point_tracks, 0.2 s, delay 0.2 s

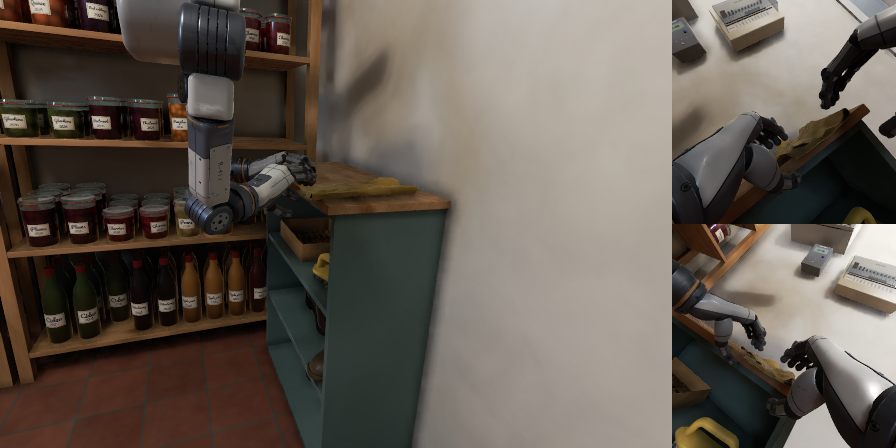R -91 -60 788, 49 31 82, 36 -92 13, 60, tips 15 9 124, 21 84 125, 4 84 125, -13 85 122, -27 87 109. L -81 -95 902, 80 59 15, -60 75 26, 53, tips 15 -12 125, 21 -80 125, 4 -80 126, -12 -81 122, -27 -83 109. Camera 982, 6 -96 -29
0: (256.1, 172.3, 0.690)
1: (285.9, 212.3, 0.783)
2: (299.8, 178.8, 0.793)
3: (0.015, 0.009, 0.124)
4: (0.021, 0.084, 0.125)
5: (0.004, 0.084, 0.125)
6: (-0.013, 0.085, 0.122)
7: (-0.027, 0.087, 0.109)
10: (262.5, 154.9, 0.884)
11: (293.9, 195.9, 0.911)
12: (311.0, 173.1, 0.892)
13: (0.015, -0.012, 0.125)
14: (0.021, -0.080, 0.125)
15: (0.004, -0.080, 0.126)
16: (-0.012, -0.081, 0.122)
17: (-0.027, -0.083, 0.109)

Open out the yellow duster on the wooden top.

0: (256.2, 172.4, 0.690)
1: (286.1, 212.3, 0.783)
2: (299.9, 179.0, 0.793)
3: (0.015, 0.010, 0.124)
7: (-0.027, 0.086, 0.109)
10: (262.5, 150.9, 0.880)
11: (295.5, 190.2, 0.906)
12: (309.7, 171.2, 0.890)
13: (0.015, -0.018, 0.125)
14: (0.021, -0.073, 0.125)
15: (0.004, -0.071, 0.126)
16: (-0.012, -0.073, 0.122)
17: (-0.027, -0.075, 0.109)
